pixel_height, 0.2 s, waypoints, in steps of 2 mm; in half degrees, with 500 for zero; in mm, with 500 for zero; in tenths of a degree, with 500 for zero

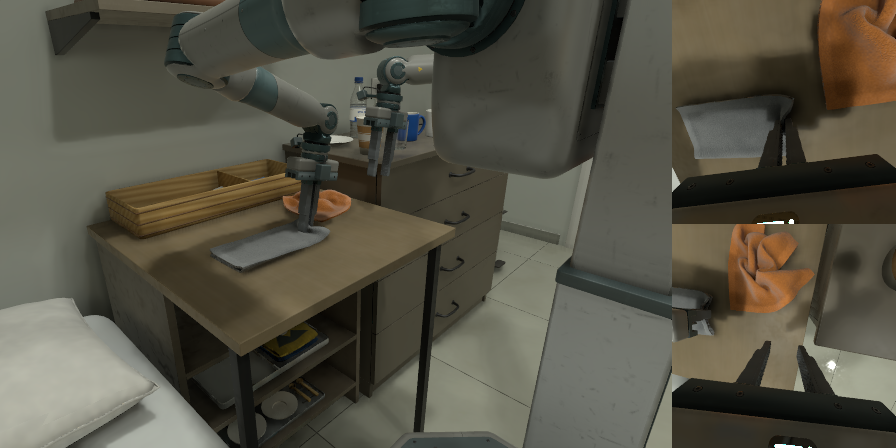R 115 288 1118, -12 98 -12, 68 17 71, 49. L -76 383 953, -14 98 -15, 68 21 70, 7. Base. Camera 1160, 0 37 93, 100 1 0

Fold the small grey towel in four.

R378170436500500500500 L304222394500500500499 B500500500
